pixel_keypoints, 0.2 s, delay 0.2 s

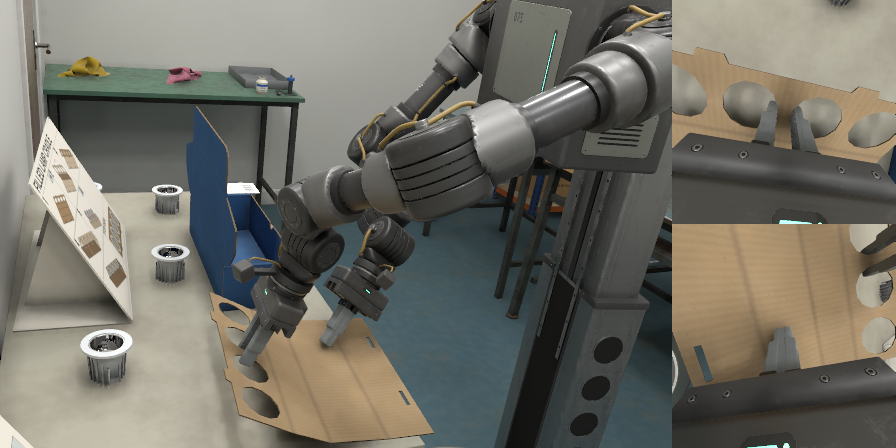R -14 204 1127, -53 82 -21, -68 -56 -48, 0. L -140 202 993, -51 84 21, -29 -39 87, 18. Base. Camera 633, 11 -92 -38

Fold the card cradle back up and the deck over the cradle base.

R526589501494677502487669502 L496585521434643511441674491 B500500500
